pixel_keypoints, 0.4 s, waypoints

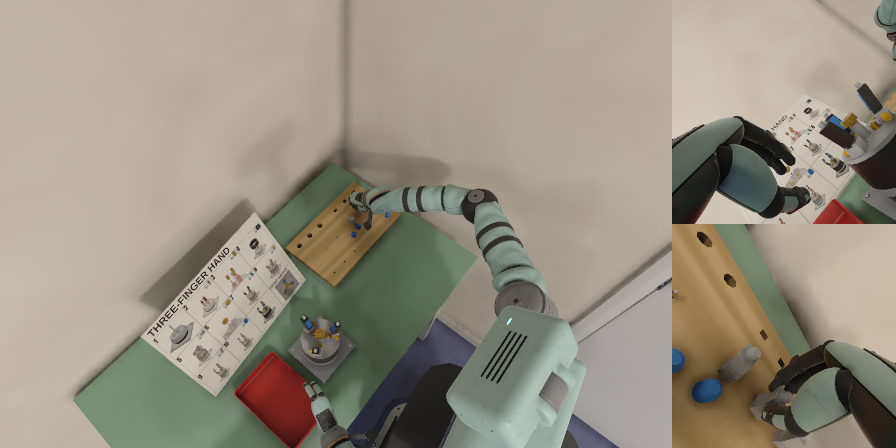R 82 -52 1487, 18 35 92, -76 -55 36, 12, tips 13 27 104, 20 51 105, 5 52 106. L -54 407 1082, -35 -12 93, 38 89 26, 24, tips 13 -21 104, 18 -58 105, 4 -58 105. Base. Camera 2086, -1 -53 -85

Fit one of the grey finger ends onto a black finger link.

R517448479525474482521469480t501509498i499496500m500495498 L493788500479757499474740501t500500500i500500501m500500500 B500500500
